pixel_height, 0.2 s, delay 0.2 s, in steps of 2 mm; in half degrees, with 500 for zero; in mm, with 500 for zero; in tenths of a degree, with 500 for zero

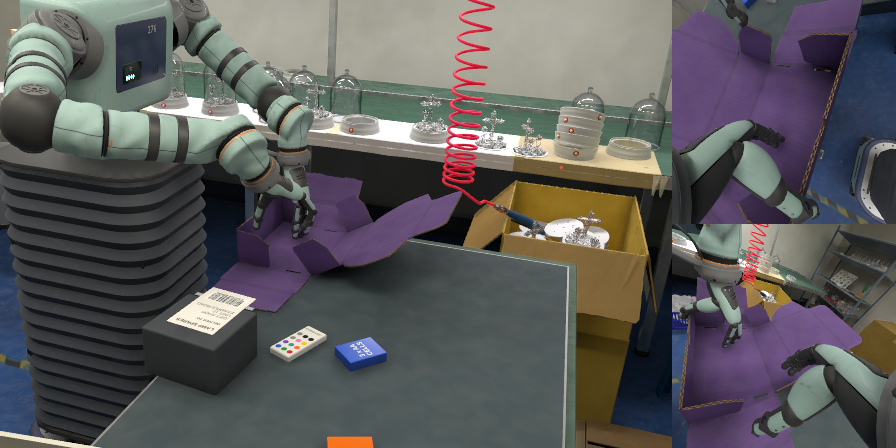R -78 480 1126, -15 95 28, 94 4 35, 70, tips 13 -2 105, 18 81 105, 4 81 105. L -85 549 1319, -36 87 35, -62 -50 61, 81, tips 14 7 102, 18 -88 105, 3 -90 105. Base. Camera 1416, 2 39 92, 100 -4 0

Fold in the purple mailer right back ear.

R289223467528517498499t500500500i500500500m500500500 L283219430501500502500t498499500i500499500m499479494 B500500500
